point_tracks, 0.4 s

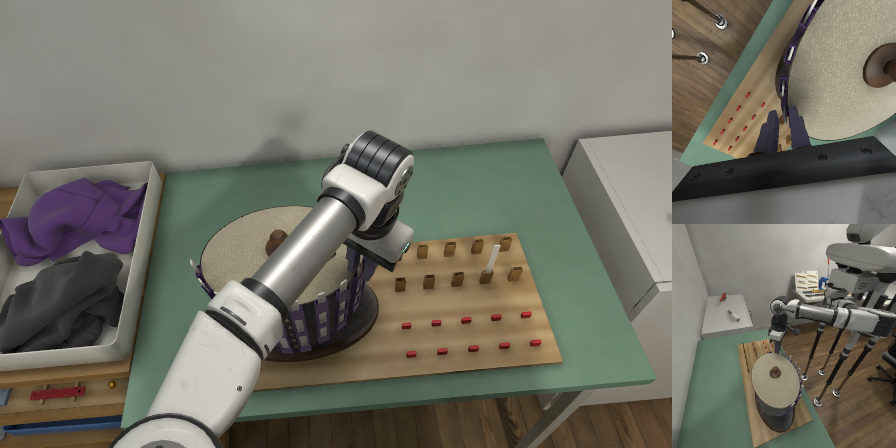R 38 65 743, -4 58 82, -83 -48 29, 16. Base. Camera 868, -6 -60 -79
0: (368.0, 219.6, 0.645)
1: (370.6, 272.7, 0.737)
2: (350.3, 260.6, 0.748)
base: (0.000, 0.000, 0.000)

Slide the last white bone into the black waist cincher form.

0: (370.3, 208.1, 0.627)
1: (375.2, 265.3, 0.719)
2: (351.0, 251.0, 0.731)
